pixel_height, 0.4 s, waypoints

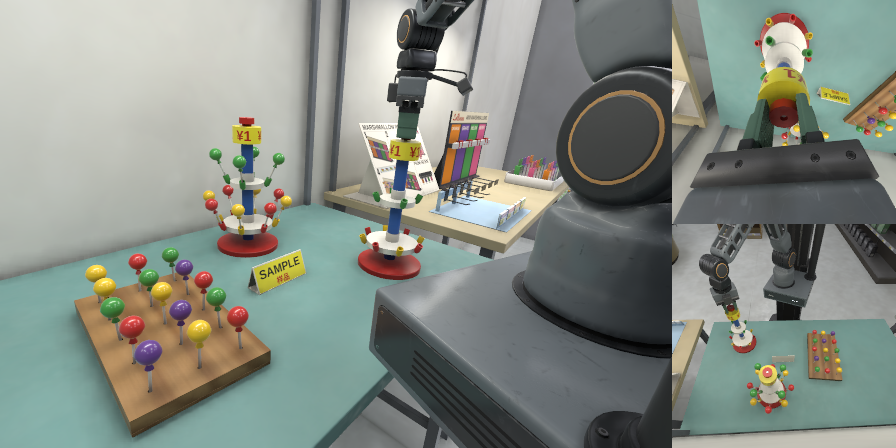R 154 54 757, 1 100 0, -24 0 -97, 31. Base. Camera 365, 2 34 94, 100 -7 0

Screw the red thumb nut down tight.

R406131311500600502470 B500500500
